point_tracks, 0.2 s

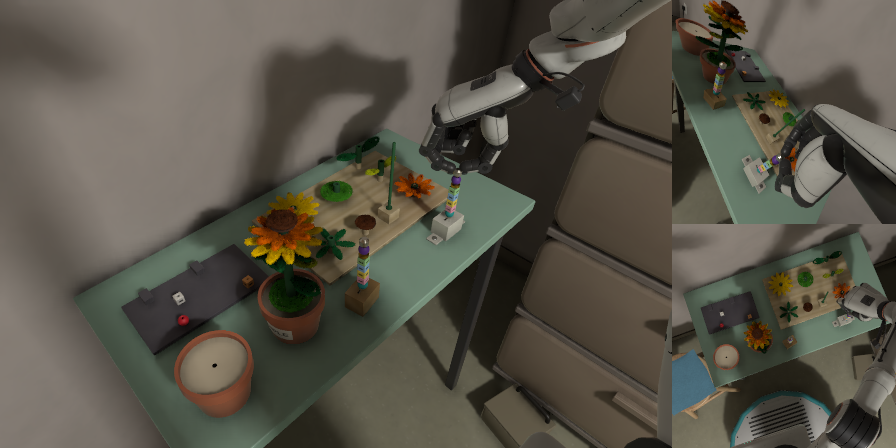R 212 -90 810, 2 74 67, -96 -18 22, 0, tips 20 53 154, 27 79 156, 9 63 99, -14 59 88, -31 58 80. Base. Camera 1368, -2 -74 -67
0: (467.1, 110.7, 0.729)
1: (460.9, 173.0, 0.808)
2: (449.4, 171.2, 0.812)
3: (0.020, 0.053, 0.154)
4: (0.027, 0.079, 0.156)
5: (0.009, 0.063, 0.099)
6: (-0.014, 0.059, 0.088)
7: (-0.031, 0.058, 0.080)
base: (0.000, 0.000, 0.000)

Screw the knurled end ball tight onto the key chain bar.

0: (467.4, 112.1, 0.728)
1: (461.1, 174.4, 0.806)
2: (449.5, 172.6, 0.810)
3: (0.026, 0.052, 0.154)
4: (0.026, 0.080, 0.156)
